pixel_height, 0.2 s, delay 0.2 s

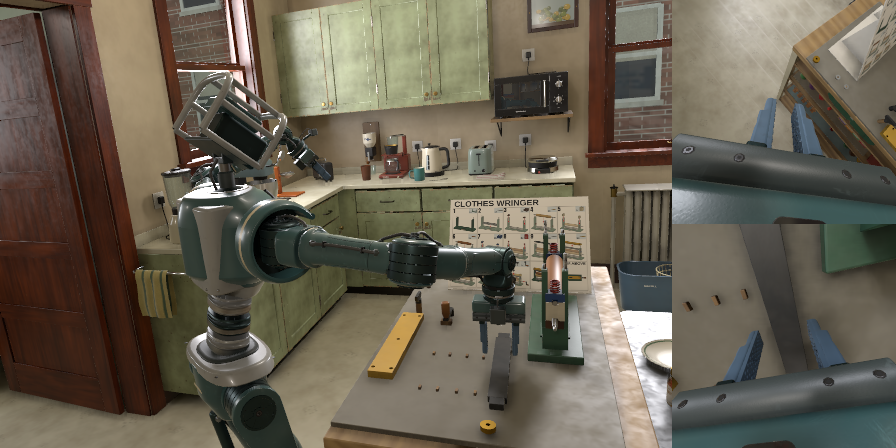R 315 589 1119, 0 100 0, 94 0 -34, 54. L -64 269 1882, 62 76 20, 30 0 -95, 20. Base. Camera 655, -2 23 97, 100 10 0

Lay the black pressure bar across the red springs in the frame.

R499362028500500500500 L324175386 B500500500
